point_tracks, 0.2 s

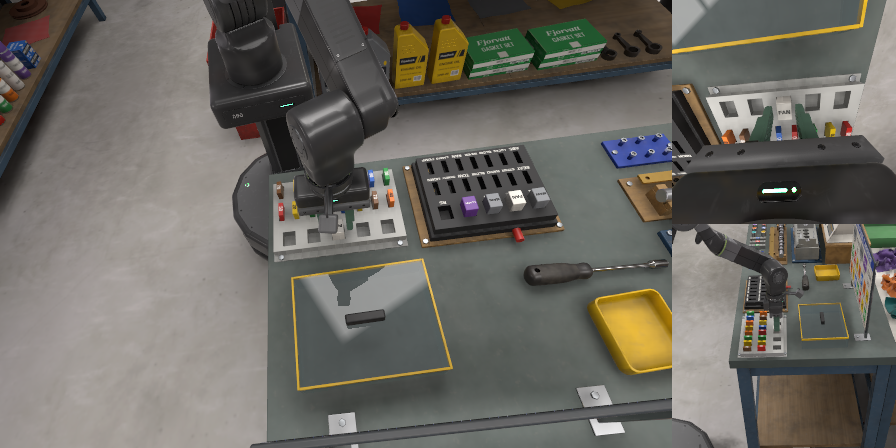R 2 -1 631, 8 51 86, -99 12 3, 32. Base. Camera 588, -9 -51 -86
0: (329.6, 181.2, 0.528)
1: (350.7, 220.8, 0.630)
2: (321.8, 224.4, 0.631)
base: (0.000, 0.000, 0.000)

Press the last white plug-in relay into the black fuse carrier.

0: (329.8, 184.8, 0.535)
1: (350.6, 223.4, 0.637)
2: (322.0, 226.9, 0.638)
